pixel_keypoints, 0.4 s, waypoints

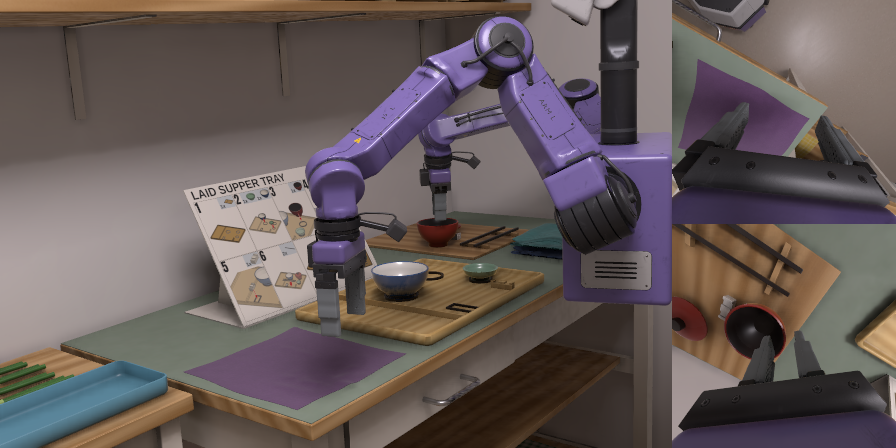R 260 -28 2062, 7 93 37, 1 37 -93, 30. L 12 139 1233, 7 98 20, -37 21 -91, 94. Base. Camera 1304, -7 -98 -20

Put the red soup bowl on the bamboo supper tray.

R601440508601501508604512508 L502521500 B500500500
